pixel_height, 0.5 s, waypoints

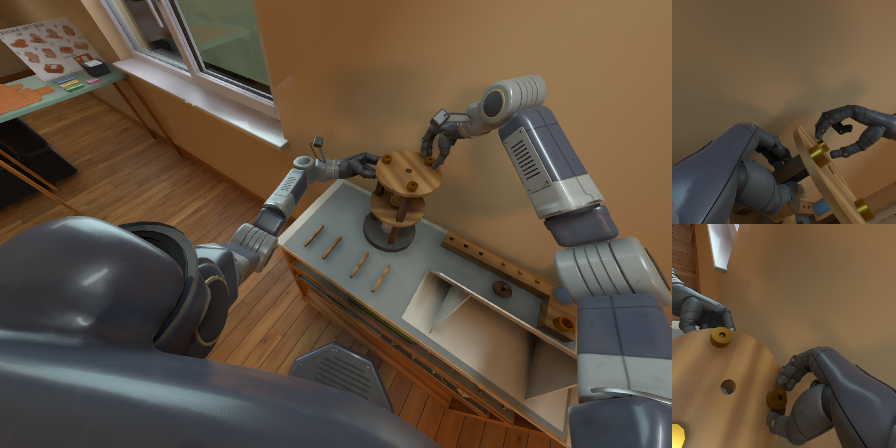R 260 398 496, 0 100 0, -18 0 98, 35, tips 15 22 124, 24 72 126, 7 72 126, -10 40 66, -21 39 60. L 138 462 510, 82 0 -58, -58 0 -82, 15, tips 15 -32 124, 23 -61 125, 6 -61 125, -10 -43 56, -22 -42 51. Base. Head 23 55. Camera 724, 0 82 57, 100 0 0

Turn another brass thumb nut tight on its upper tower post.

R431157326500466500501t500500501i500500500m500500500r500500500l500500500 L381172262500500500485t503476491i498514495m500508497r499500500l500500500 B500500500
